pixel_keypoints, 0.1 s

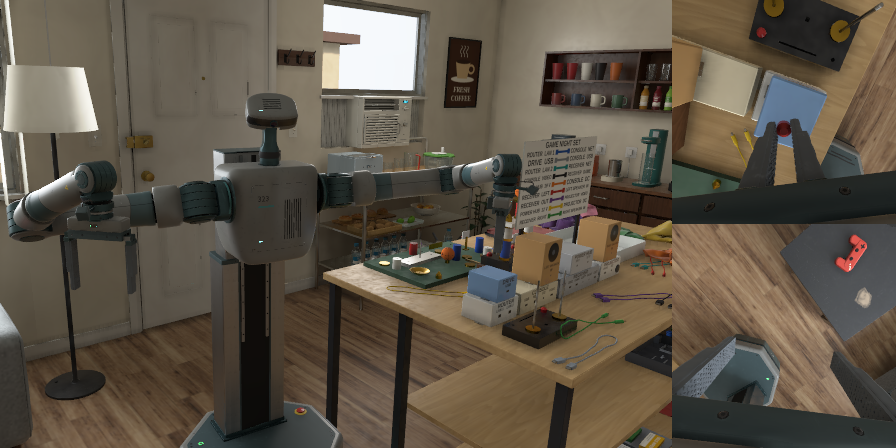R -548 146 1321, -3 97 24, -99 -6 10, 128. L 507 74 1755, -4 97 25, -38 21 -90, 18. Base. Camera 712, 3 -97 -24

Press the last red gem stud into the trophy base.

R265517500298594500239587500 L674497460669556463671552458 B500500500
